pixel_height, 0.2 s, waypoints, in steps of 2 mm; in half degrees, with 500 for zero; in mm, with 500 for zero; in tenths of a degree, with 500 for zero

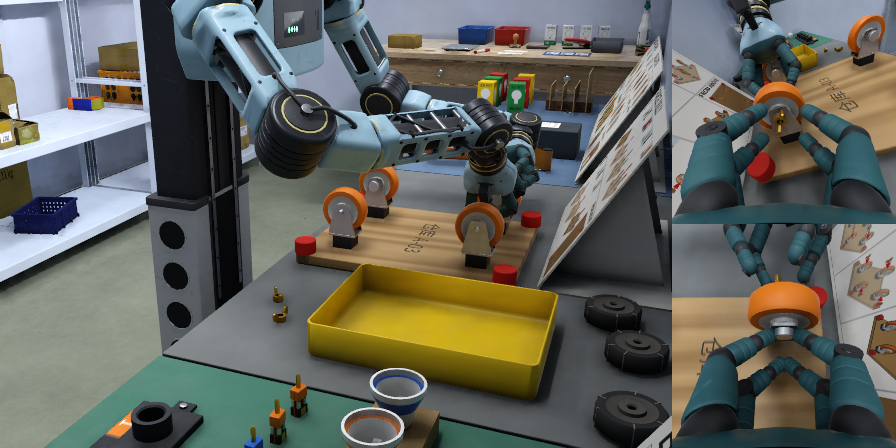R 275 399 1194, 25 77 59, 92 -1 -38, 15, tips 18 -15 130, 19 16 130, -19 5 130, -19 -4 130. L 306 381 1284, -38 24 -89, -83 34 44, 34, tips 18 25 131, 19 -25 131, -19 -25 131, -19 25 131. Base. Camera 1316, 0 34 94, 100 1 0

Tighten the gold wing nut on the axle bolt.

R494206459500500500485t501528484i500457469m500462466r500538465 L500182467518496514501t500500500i500500500m500500500r500500500 B500500500
